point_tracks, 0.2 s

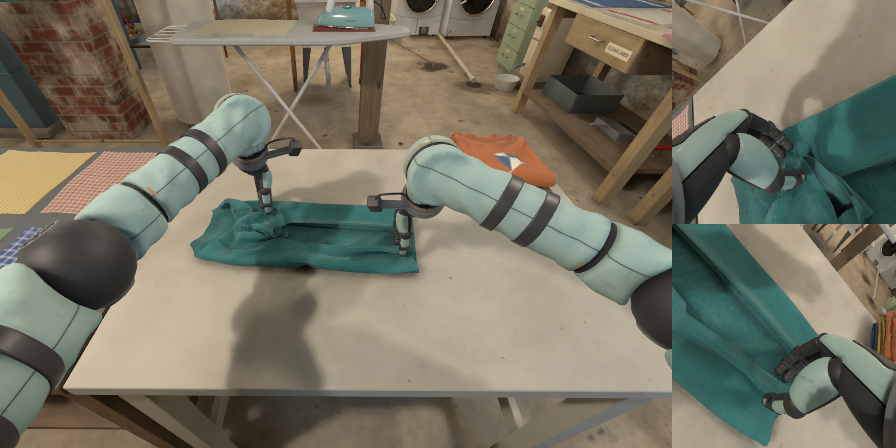R 121 38 577, -2 88 47, 7 -47 88, 24, tips 13 21 104, 18 58 105, 4 58 105. L -141 -38 643, 10 91 40, 25 37 -89, 24, tips 13 -21 104, 18 -58 105, 3 -58 105. Base. Head 0 28. Camera 451, 0 -72 -70
0: (408.8, 182.7, 0.520)
1: (401.7, 250.3, 0.557)
2: (398.9, 237.7, 0.596)
3: (0.013, 0.021, 0.104)
4: (0.018, 0.058, 0.105)
5: (0.004, 0.058, 0.105)
10: (254.9, 145.9, 0.594)
11: (267.1, 208.1, 0.623)
12: (265.9, 201.4, 0.662)
13: (0.013, -0.021, 0.104)
14: (0.018, -0.058, 0.105)
15: (0.003, -0.058, 0.105)
base: (0.000, 0.000, 0.000)
head: (0.000, 0.497)

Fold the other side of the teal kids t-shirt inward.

0: (407.9, 178.3, 0.531)
1: (400.9, 244.6, 0.570)
2: (398.2, 232.5, 0.608)
10: (258.2, 143.1, 0.598)
11: (268.9, 204.6, 0.633)
12: (268.0, 197.1, 0.671)
